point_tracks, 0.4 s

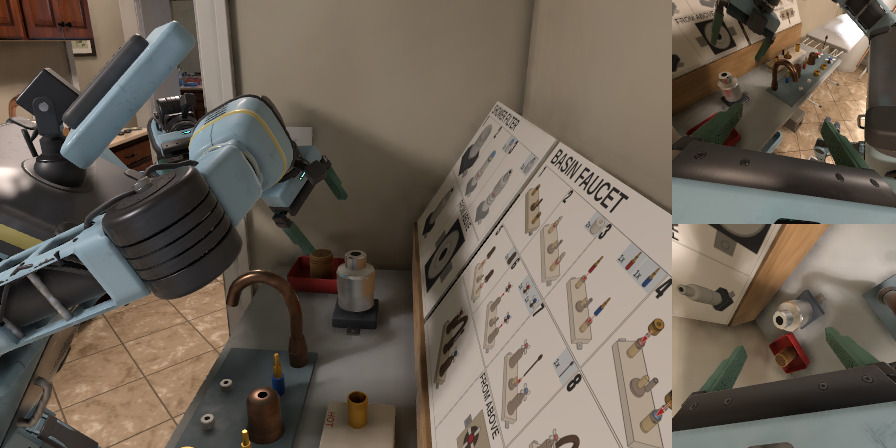R -21 -8 860, 47 64 61, -46 76 -46, 110. L -262 -96 993, 44 72 -54, -90 29 -34, 110. Camera 503, -2 -94 -34
0: (286.1, 168.5, 0.787)
1: (340.1, 190.4, 0.890)
2: (304.5, 248.2, 0.830)
10: (185.2, 136.5, 1.058)
11: (168.9, 183.2, 0.971)
12: (233.7, 166.0, 1.014)

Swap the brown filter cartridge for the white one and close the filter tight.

done
